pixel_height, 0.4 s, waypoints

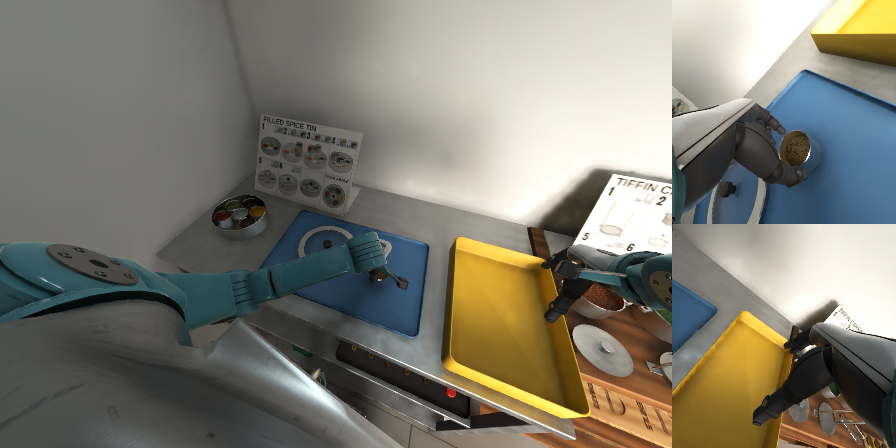R 394 377 197, 0 100 0, 54 0 84, 96, tips 15 -12 123, 21 106 124, 4 106 125. L 118 551 350, 0 100 0, -44 0 -90, 41, tips 15 -8 124, 15 -86 125, 6 -44 74. Base. Head 33 46. Camera 601, 0 72 69, 100 0 0

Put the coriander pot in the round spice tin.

R551287224 L376269045500500500492t500498500i500509500m500500499 B500500500
